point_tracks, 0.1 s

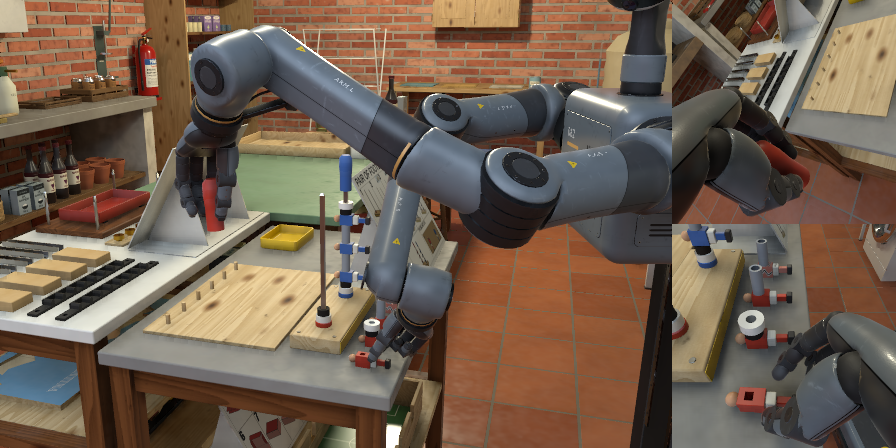R 80 224 1182, -53 74 42, 55 -7 83, 15, tips 17 25 124, 25 68 125, 6 44 75, -13 40 66. L -166 -23 933, 0 96 28, 54 23 -81, 15, tips 17 -33 123, 25 -63 124, 6 -65 124, -14 -59 121. Base. Camera 586, 0 -96 -29
0: (420.5, 303.8, 1.132)
1: (375.5, 353.1, 1.168)
2: (385.2, 348.6, 1.197)
3: (0.017, 0.025, 0.124)
4: (0.025, 0.068, 0.125)
5: (0.006, 0.044, 0.075)
6: (-0.013, 0.040, 0.066)
10: (210.6, 119.1, 0.900)
11: (220.3, 208.8, 0.919)
12: (210.4, 203.4, 0.947)
13: (0.017, -0.033, 0.123)
14: (0.025, -0.063, 0.124)
15: (0.006, -0.065, 0.124)
16: (-0.014, -0.059, 0.121)
base: (0.000, 0.000, 0.000)

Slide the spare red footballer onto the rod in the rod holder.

0: (413.0, 309.5, 1.139)
1: (368.5, 358.2, 1.175)
2: (377.9, 353.8, 1.203)
3: (0.017, 0.025, 0.123)
4: (0.025, 0.067, 0.125)
5: (0.006, 0.044, 0.074)
6: (-0.013, 0.040, 0.067)
10: (210.5, 119.0, 0.900)
11: (218.1, 207.6, 0.925)
12: (212.4, 204.5, 0.942)
13: (0.019, -0.045, 0.120)
14: (0.025, -0.057, 0.122)
15: (0.006, -0.059, 0.122)
